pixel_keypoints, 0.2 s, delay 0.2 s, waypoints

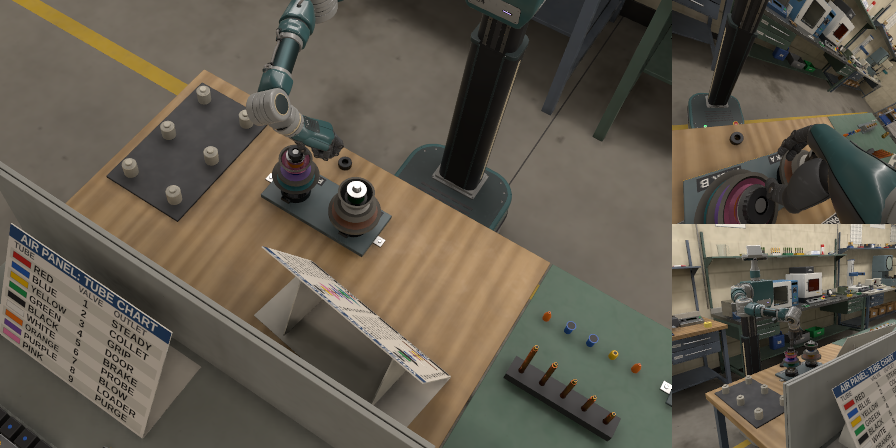R -47 -165 1833, -4 52 85, 99 -11 12, 37, tips 23 27 123, 24 79 126, 7 80 125, -10 40 66, -21 39 60. Base. Camera 2506, 4 -52 -85

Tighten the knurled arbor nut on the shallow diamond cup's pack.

R465352495450404495479398496t490488501i500500500m500501500r500501499l501500499 B500500501
